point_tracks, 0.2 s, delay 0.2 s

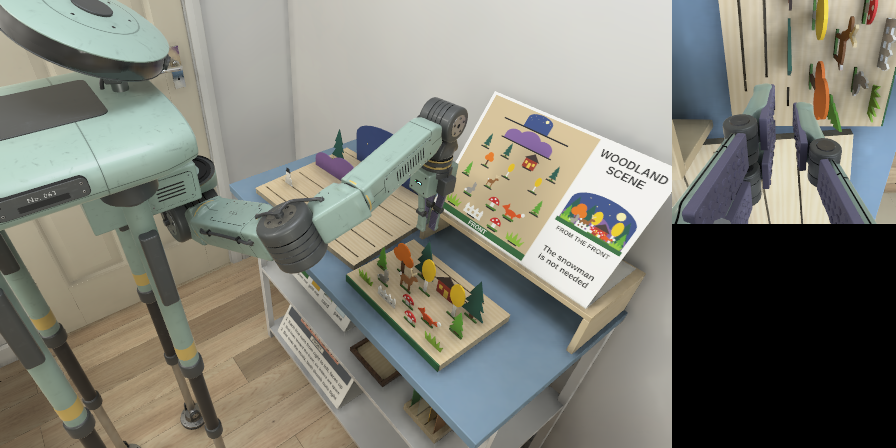R 199 -6 1021, -1 77 64, -81 37 -46, 12. Base. Camera 824, 1 -77 -63
0: (432.5, 174.8, 0.944)
1: (430.0, 217.7, 1.028)
2: (419.5, 223.0, 1.013)
base: (0.000, 0.000, 0.000)

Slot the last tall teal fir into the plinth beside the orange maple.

0: (411.1, 140.0, 0.999)
1: (412.2, 182.5, 1.085)
2: (398.4, 188.9, 1.065)
